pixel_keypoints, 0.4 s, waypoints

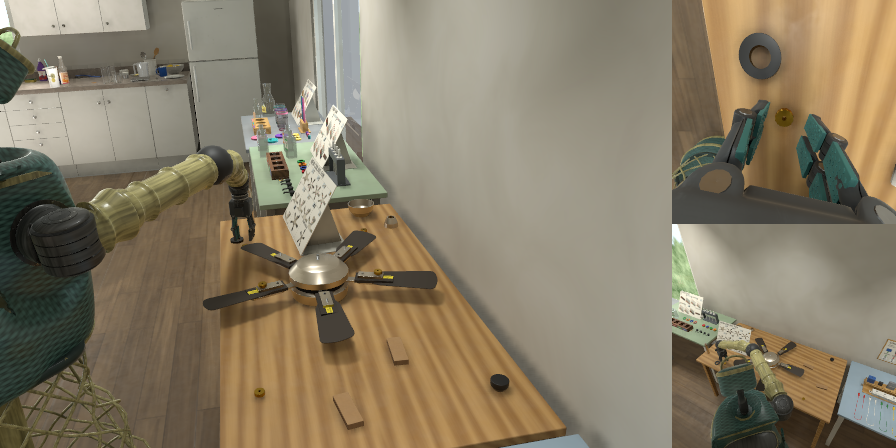R -360 41 2246, 4 92 39, 99 0 -11, 47. Base. Camera 1708, -4 -92 -39

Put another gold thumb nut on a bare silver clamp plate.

R406486506401528506417528506
